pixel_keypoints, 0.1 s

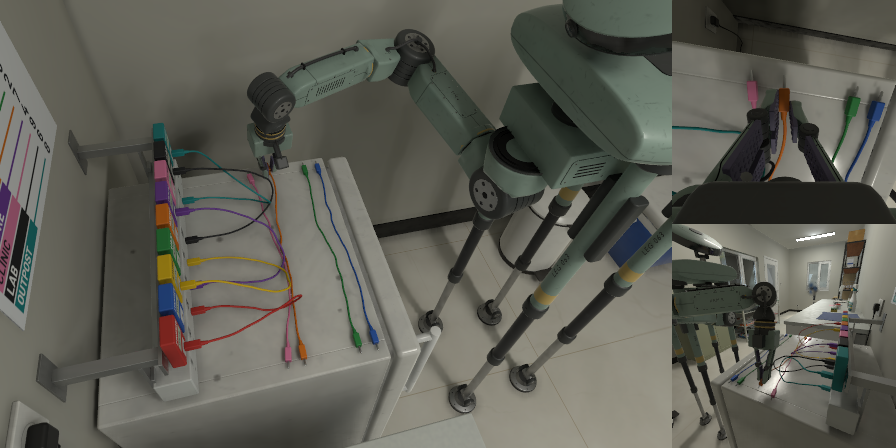R -158 -134 1079, -15 41 90, 91 -29 29, 11. Base. Camera 821, 5 -62 -78

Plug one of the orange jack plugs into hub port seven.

R444360480435411480442406479 B500500500
